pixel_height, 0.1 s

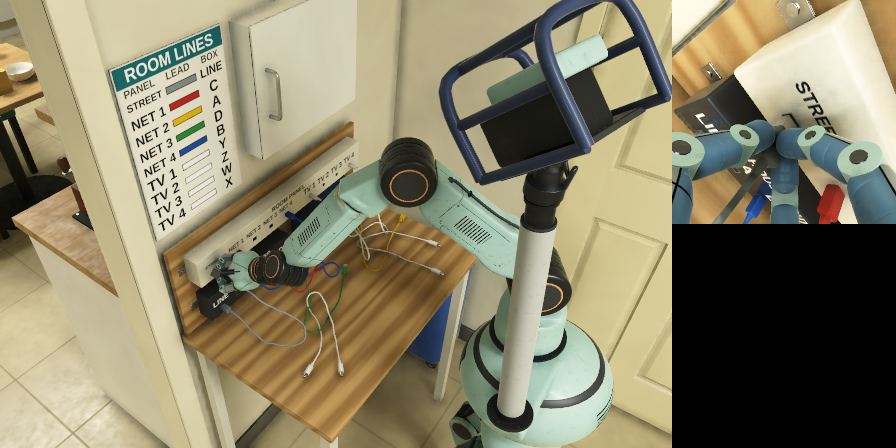R -283 988 992, -68 53 50, 31 -41 86, 6, tips 0 -15 146, 3 2 145, -12 8 146. Base. Camera 1200, 0 64 76, 100 1 0

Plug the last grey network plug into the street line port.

R221270212500500500494t500508497i499500500m509490494 B500500500
